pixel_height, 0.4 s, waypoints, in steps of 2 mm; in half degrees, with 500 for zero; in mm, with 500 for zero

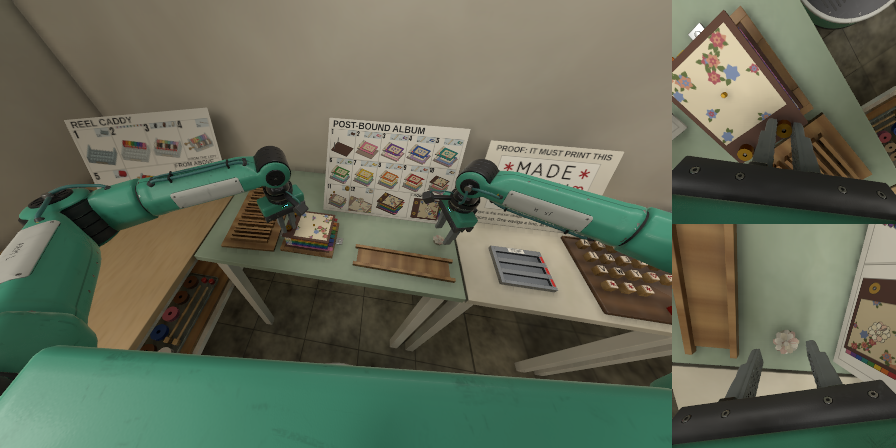R 326 541 413, 0 100 1, -9 -1 100, 52. L -141 509 414, 0 100 1, -84 0 -55, 18. Camera 1392, 0 77 64, 100 0 0

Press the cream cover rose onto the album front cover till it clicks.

R443232426500501501500 L287225442500601501495
